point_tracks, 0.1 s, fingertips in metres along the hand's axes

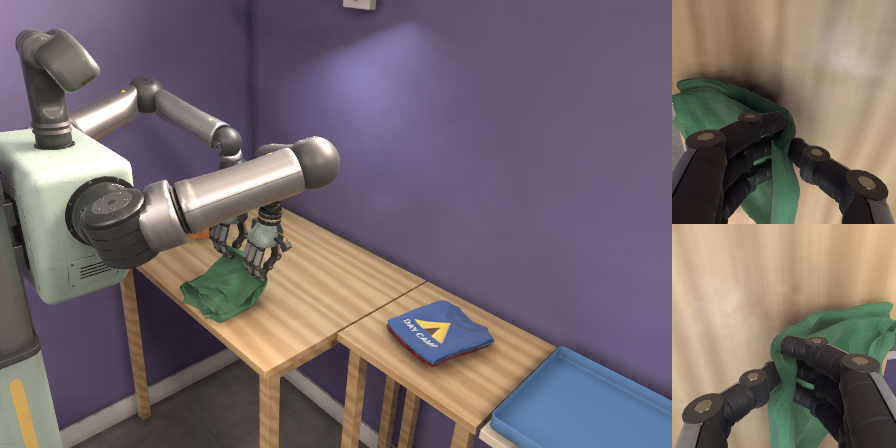R -197 125 1349, -19 90 39, -69 16 -70, 6, tips 0 -10 143, 23 7 145, 0 14 147, -23 9 145. L -298 74 1443, -10 95 30, 71 -14 69, 7, tips 0 10 142, 23 -8 145, 0 -14 146, -23 -11 145. Base. Camera 788, 6 -90 -43
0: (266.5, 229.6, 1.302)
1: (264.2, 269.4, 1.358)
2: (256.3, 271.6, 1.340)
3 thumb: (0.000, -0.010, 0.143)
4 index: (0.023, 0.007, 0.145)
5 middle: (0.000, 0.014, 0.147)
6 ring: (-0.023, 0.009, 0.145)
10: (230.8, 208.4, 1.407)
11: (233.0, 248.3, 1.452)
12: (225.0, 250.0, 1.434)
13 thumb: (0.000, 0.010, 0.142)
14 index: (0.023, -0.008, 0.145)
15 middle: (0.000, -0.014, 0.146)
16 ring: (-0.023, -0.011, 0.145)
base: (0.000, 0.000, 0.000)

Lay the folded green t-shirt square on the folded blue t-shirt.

0: (267.8, 221.3, 1.293)
1: (265.0, 261.5, 1.349)
2: (258.9, 263.2, 1.336)
3 thumb: (0.000, -0.002, 0.140)
4 index: (0.023, 0.005, 0.144)
5 middle: (0.000, 0.007, 0.144)
6 ring: (-0.023, 0.007, 0.144)
10: (231.1, 200.5, 1.398)
11: (233.4, 240.8, 1.444)
12: (227.3, 242.2, 1.430)
13 thumb: (0.000, 0.005, 0.140)
14 index: (0.023, -0.006, 0.144)
15 middle: (0.000, -0.007, 0.144)
16 ring: (-0.023, -0.008, 0.144)
